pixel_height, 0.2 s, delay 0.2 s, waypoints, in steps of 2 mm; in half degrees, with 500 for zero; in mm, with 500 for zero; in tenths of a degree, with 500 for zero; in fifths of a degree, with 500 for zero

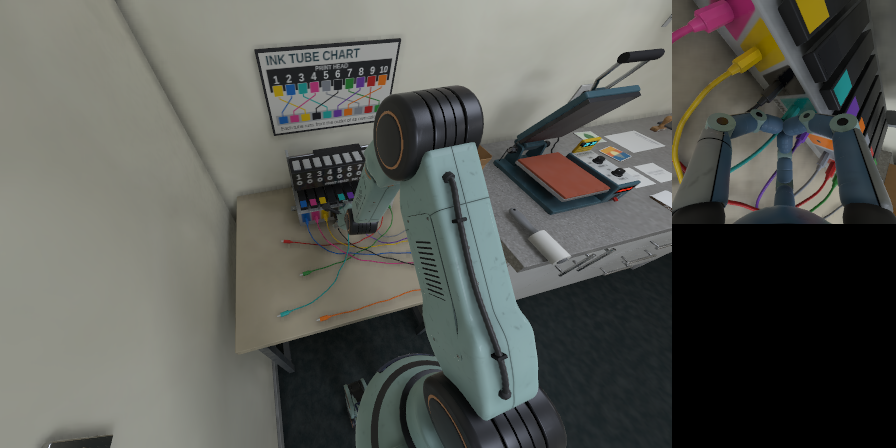R 35 663 565, -13 72 68, 79 -34 51, 2, tips 0 -10 132, 6 4 130, -8 6 132. Base. Head -14 52. Camera 1556, 0 78 62, 100 0 0

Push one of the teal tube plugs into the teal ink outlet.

R344215447500500500514t500493501i506503502m494502500 B500500500 E497499
